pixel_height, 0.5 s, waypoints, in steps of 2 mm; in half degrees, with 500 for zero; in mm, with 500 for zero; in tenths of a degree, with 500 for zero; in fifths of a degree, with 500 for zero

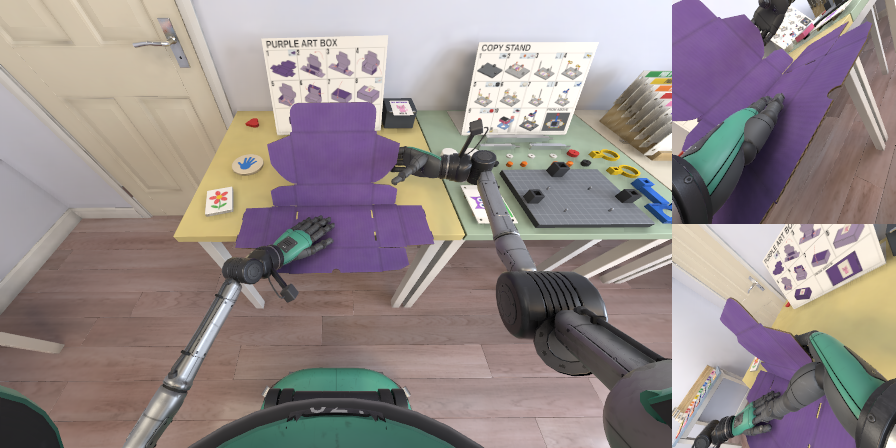R 122 375 463, -93 13 -35, -34 13 93, 96, tips 15 -12 123, 21 101 125, 4 106 125, -13 107 121, -28 104 102. L -70 564 323, 22 94 26, -57 35 -74, 31, tips 55 -104 74, 27 -144 96, 4 -154 101, -18 -145 97, -39 -122 87. Base. Head 0 45. Camera 1278, 0 80 61, 100 0 0

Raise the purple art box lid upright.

R387191445534484480500t500500500i500495501m500500500r500500500l500500500 L310256351496500502485t500500500i500502502m497512512r503506506l500498497 B500500500
